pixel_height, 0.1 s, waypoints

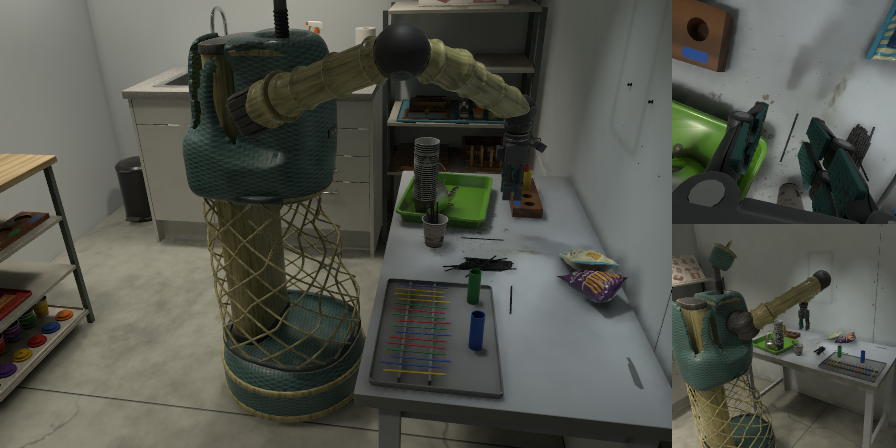R 477 633 1442, 2 100 0, -18 0 -98, 46. Base. Camera 778, -2 45 89, 100 4 0

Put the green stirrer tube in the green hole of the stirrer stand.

R504197146499498501500 B500500500
